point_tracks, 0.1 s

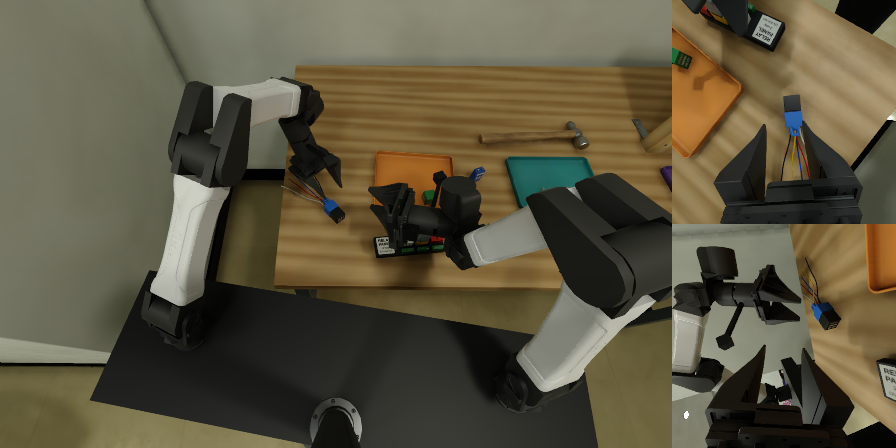R 85 -57 693, -92 -16 37, 15 70 70, 48. L -11 -84 771, 33 66 67, -77 60 -22, 48. Camera 726, 0 -46 -89
0: (428.9, 205.0, 0.649)
1: (372.4, 185.3, 0.669)
2: (374.4, 208.6, 0.717)
10: (312.2, 149.0, 0.690)
11: (319.8, 197.1, 0.763)
12: (341.1, 181.1, 0.778)

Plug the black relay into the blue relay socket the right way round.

done
